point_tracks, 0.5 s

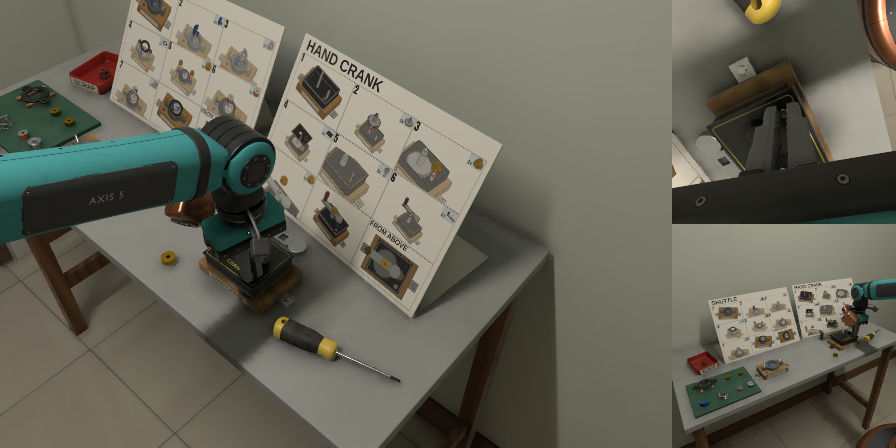R -130 71 970, 0 71 70, -81 41 -42, 7. Base. Camera 1602, 0 -71 -71
0: (241.8, 212.8, 0.886)
1: (257.8, 265.4, 0.976)
2: (242.3, 273.3, 0.964)
base: (0.000, 0.000, 0.000)

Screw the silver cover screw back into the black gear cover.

0: (241.6, 213.9, 0.886)
1: (254.6, 273.2, 0.966)
2: (244.3, 267.6, 0.974)
